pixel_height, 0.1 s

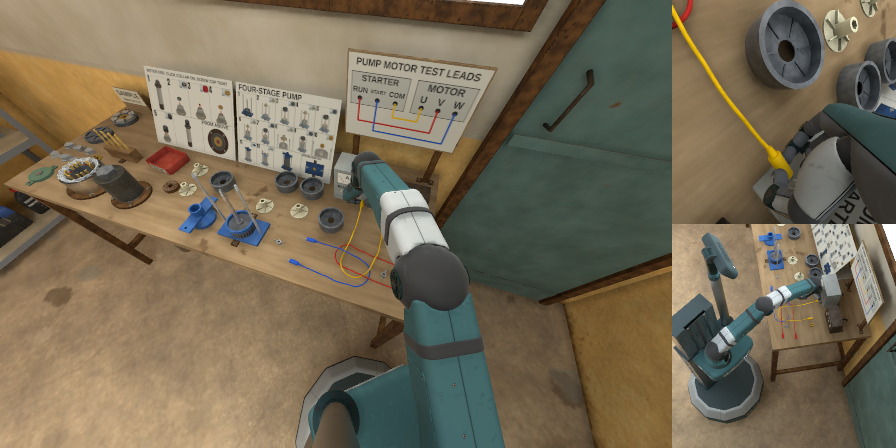R 100 627 514, 56 80 22, -82 49 29, 3, tips 18 34 106, 19 58 107, 6 46 63. Base. Head 70 56. Camera 667, 0 83 56, 100 0 0

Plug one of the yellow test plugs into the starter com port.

R363200041500500500497t500506498i501493496m500500500 B500500500
